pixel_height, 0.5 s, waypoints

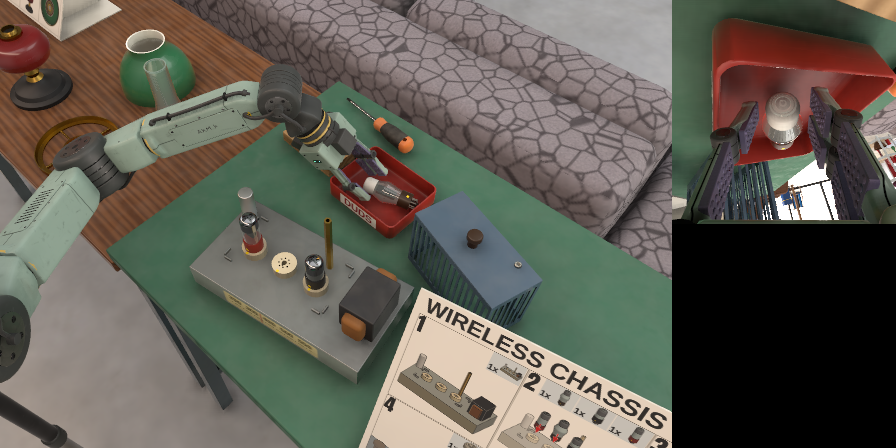R 45 792 674, 58 81 -5, 43 -25 87, 44. Base. Camera 833, -1 81 59, 100 2 0

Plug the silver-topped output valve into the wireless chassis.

R359164080504505501500 B500500500
